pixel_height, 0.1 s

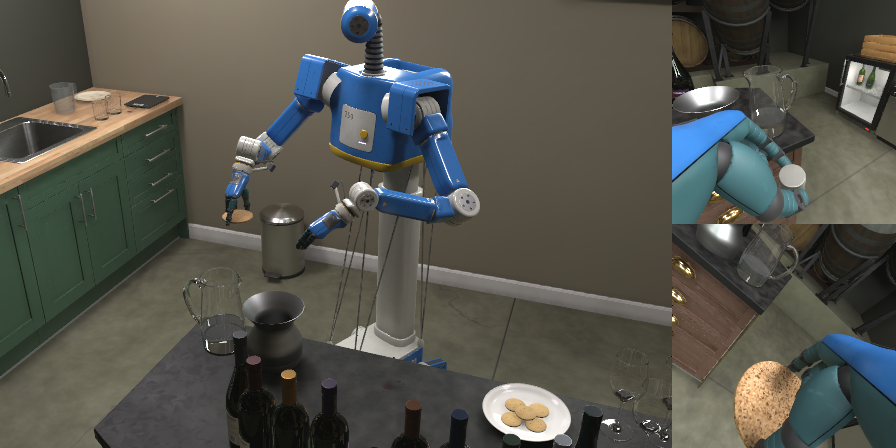R -318 978 2078, 0 100 -2, -45 -2 -89, 67, tips 15 -9 123, 15 102 124, 6 44 72. L -93 945 1824, -55 76 34, 53 0 85, 16, tips 15 -25 124, 15 -68 125, 6 -44 72. Base. Camera 1127, 0 44 90, 100 0 0

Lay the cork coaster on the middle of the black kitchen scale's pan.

R237215148500500500485t500504501i500497501m500500500 L302242182500500500497t500498500i500502499m500500500 B527474475
